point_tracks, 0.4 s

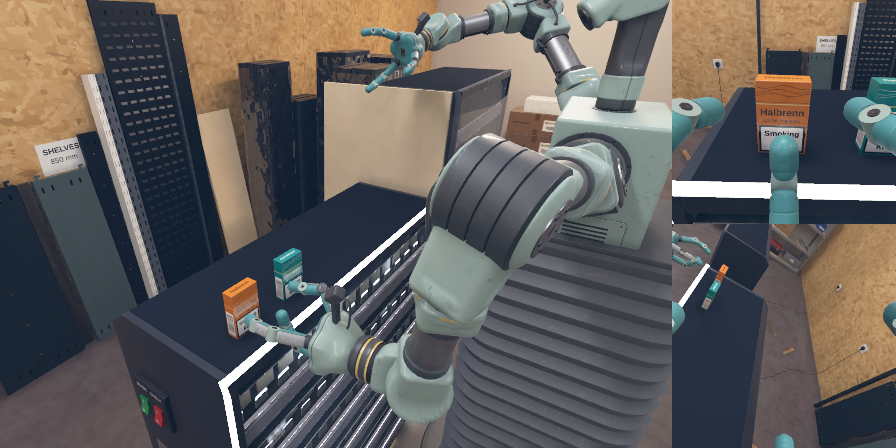R 110 -393 983, -69 56 -46, -71 -41 57, 142, tips 0 -82 147, 71 41 147, -71 41 147. L -92 148 628, -83 -22 52, 47 -79 40, 63, tips 0 55 146, 47 -28 147, 8 5 130. Camera 616, 0 -89 -45
0: (409.1, 46.5, 1.038)
1: (406.5, 70.2, 0.937)
2: (355.3, 57.8, 1.029)
3: (0.000, -0.082, 0.147)
4: (0.071, 0.041, 0.147)
5: (-0.071, 0.041, 0.147)
10: (340.0, 345.5, 0.566)
11: (290.0, 294.0, 0.645)
12: (262.5, 340.3, 0.612)
13: (0.000, 0.055, 0.146)
14: (0.047, -0.028, 0.147)
15: (0.008, 0.005, 0.130)

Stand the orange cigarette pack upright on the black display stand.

0: (409.1, 46.6, 1.038)
1: (406.4, 70.4, 0.937)
2: (355.3, 57.9, 1.029)
10: (366.8, 359.4, 0.542)
11: (312.0, 302.7, 0.620)
12: (283.4, 350.5, 0.586)
14: (0.047, -0.027, 0.147)
